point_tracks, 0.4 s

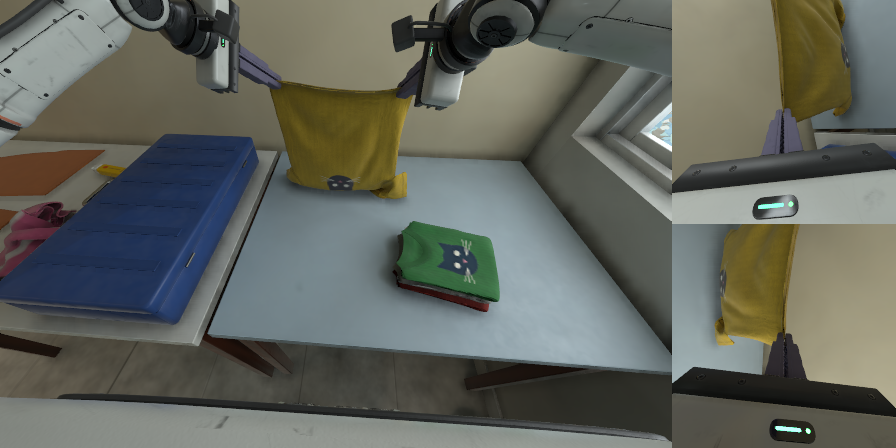R 141 -276 462, -11 -24 97, 11 -97 -22, 3. L -139 -318 499, 41 -16 90, -11 97 22, 3. Base. Head 3 50. Camera 1313, 0 -64 -77
0: (434.8, 62.4, 0.346)
1: (402.3, 95.0, 0.464)
2: (404.3, 82.9, 0.459)
10: (227.5, 51.6, 0.391)
11: (272.5, 85.8, 0.501)
12: (273.0, 74.5, 0.496)
base: (0.000, 0.000, 0.000)
head: (0.053, 0.871)

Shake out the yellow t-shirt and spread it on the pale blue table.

0: (428.3, 98.8, 0.346)
1: (397.4, 125.4, 0.465)
2: (399.0, 115.0, 0.462)
10: (222.5, 83.6, 0.389)
11: (268.3, 113.6, 0.500)
12: (268.9, 104.1, 0.497)
head: (0.053, 0.869)
